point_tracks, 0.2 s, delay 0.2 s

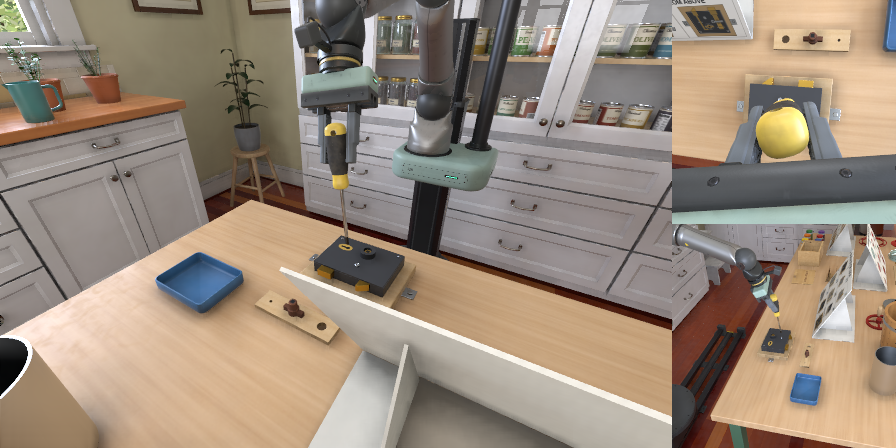R 3 -107 486, -2 99 11, -91 -6 41, 33. Base. Camera 397, -1 -85 -52
0: (338.7, 74.9, 0.473)
1: (353.0, 154.3, 0.475)
2: (322.1, 155.2, 0.497)
base: (0.000, 0.000, 0.000)

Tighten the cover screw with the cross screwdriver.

0: (352.1, 77.5, 0.439)
1: (370.1, 162.6, 0.465)
2: (341.6, 164.4, 0.463)
